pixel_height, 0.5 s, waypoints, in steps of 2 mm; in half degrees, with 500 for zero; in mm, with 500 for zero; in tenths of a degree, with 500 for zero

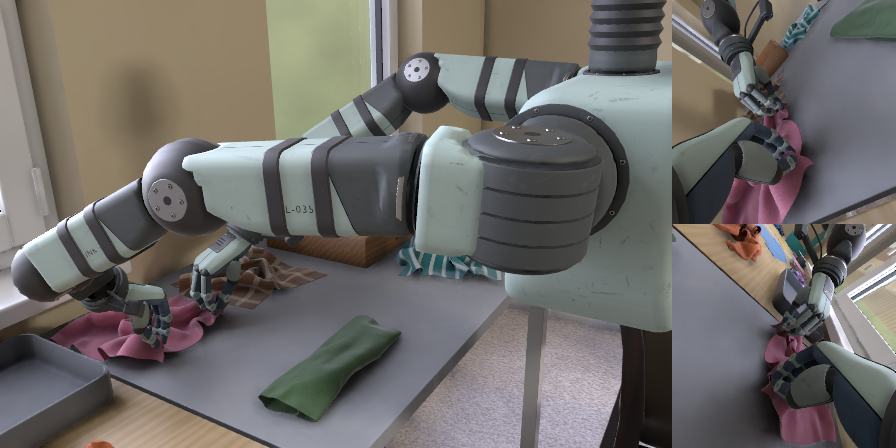R -206 444 906, -9 100 -4, -82 -9 -56, 0, tips 13 40 101, 18 47 105, 3 49 104, -10 45 103. L -280 446 803, 5 100 9, -37 10 -93, 0, tips 14 -39 102, 17 -50 104, 4 -49 104, -11 -45 102. Base. Camera 1223, -1 33 94, 100 4 0

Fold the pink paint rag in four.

R221268420501487498500t502512494i499491496m501496498r500500500 L155302420498506500501t501488494i499510496m500505498r500500500 B500500500
